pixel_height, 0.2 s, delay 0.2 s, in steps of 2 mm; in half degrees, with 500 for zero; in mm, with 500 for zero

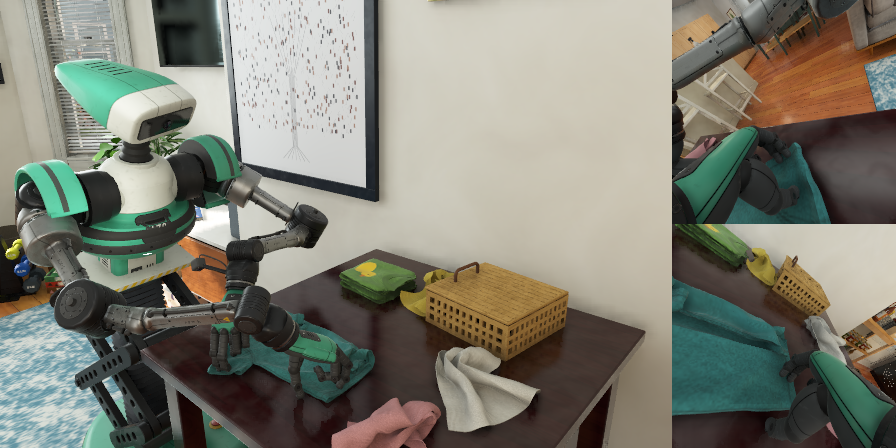R -48 596 834, 5 100 1, 93 -5 37, 60, tips 15 9 125, 24 84 125, 6 84 125, -10 40 66, -21 39 59. L -238 596 934, -1 100 -4, 16 4 99, 40, tips 14 -19 124, 24 -75 126, 6 -74 125, -10 -40 66, -22 -39 59. Camera 1352, -1 32 95, 100 3 0

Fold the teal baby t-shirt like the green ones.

R319387376500500500499t500501500i500500500m500500500r500500500l500500500 L228358376500500500474t502482496i499511498m500509498r500500498l501500497
